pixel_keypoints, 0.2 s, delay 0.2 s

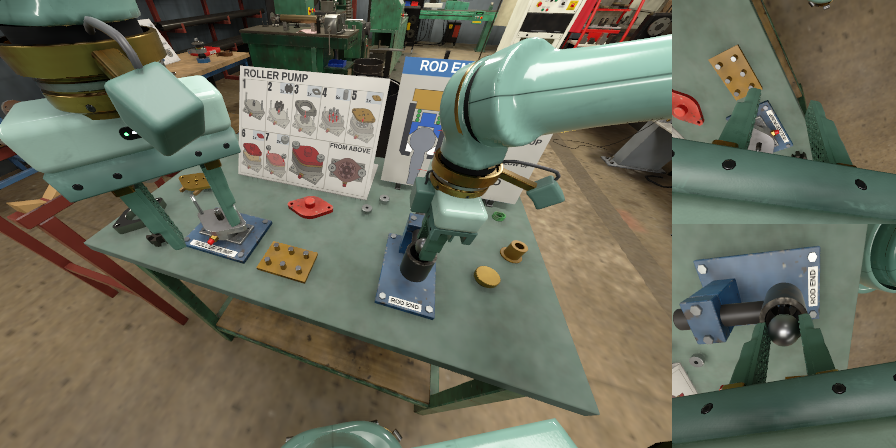R 144 31 355, 0 68 74, -18 73 -66, 29. L -137 0 231, 0 68 74, -82 42 -39, 44. Base. Camera 425, 0 -68 -73

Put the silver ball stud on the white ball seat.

R615448530586522510587548535 L287309501 B500500500
